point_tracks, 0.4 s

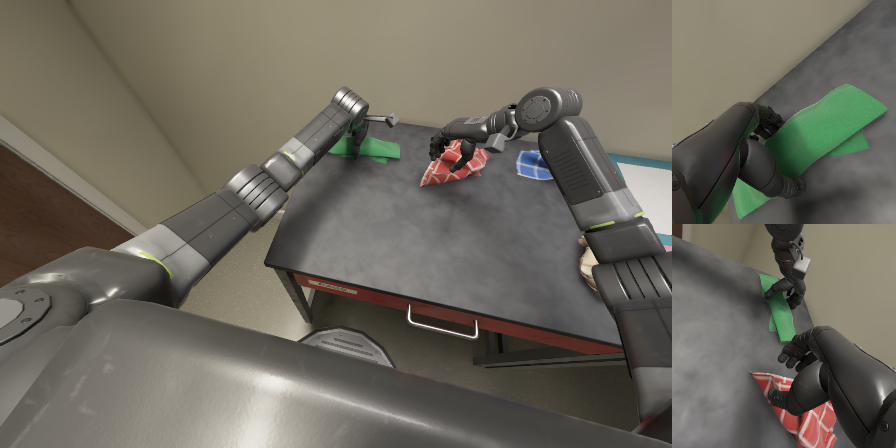R 268 -154 623, -2 49 87, -66 -66 36, 38, tips 15 20 124, 21 73 125, 4 73 125, -13 73 122, -28 75 110. L 72 -246 789, 1 51 86, -26 83 -49, 75, tips 15 -2 124, 21 -92 125, 4 -91 125, -13 -92 121, -27 -89 109. Base. Head 14 58. Camera 1409, -1 -52 -86
0: (466.7, 119.0, 0.518)
1: (453.4, 167.1, 0.612)
2: (434.3, 153.8, 0.633)
3: (0.015, 0.020, 0.124)
4: (0.021, 0.073, 0.125)
5: (0.004, 0.073, 0.125)
6: (-0.013, 0.073, 0.122)
7: (-0.028, 0.075, 0.110)
10: (361.2, 109.9, 0.686)
11: (354.8, 154.9, 0.766)
12: (361.2, 134.2, 0.813)
13: (0.015, -0.002, 0.124)
14: (0.021, -0.092, 0.125)
15: (0.004, -0.091, 0.125)
16: (-0.013, -0.092, 0.121)
17: (-0.027, -0.089, 0.109)
base: (0.000, 0.000, 0.000)
head: (0.238, 1.009)

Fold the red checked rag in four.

0: (466.8, 119.0, 0.518)
1: (453.5, 167.2, 0.612)
2: (434.4, 153.8, 0.633)
6: (-0.012, 0.074, 0.121)
10: (361.4, 106.4, 0.677)
11: (355.0, 152.0, 0.757)
12: (361.3, 131.8, 0.803)
13: (0.015, -0.003, 0.124)
14: (0.021, -0.091, 0.126)
15: (0.004, -0.090, 0.125)
16: (-0.013, -0.091, 0.121)
17: (-0.028, -0.093, 0.108)
